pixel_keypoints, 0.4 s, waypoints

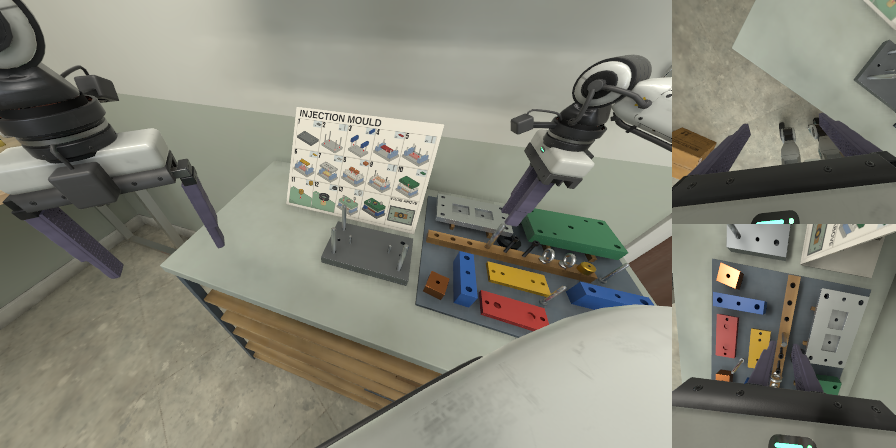R 397 -22 507, 0 71 70, 31 -67 68, 30. L -250 41 334, 0 71 70, 92 -28 28, 128. Base. Camera 488, 0 -71 -70

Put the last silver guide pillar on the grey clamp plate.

R690450589 B500500500
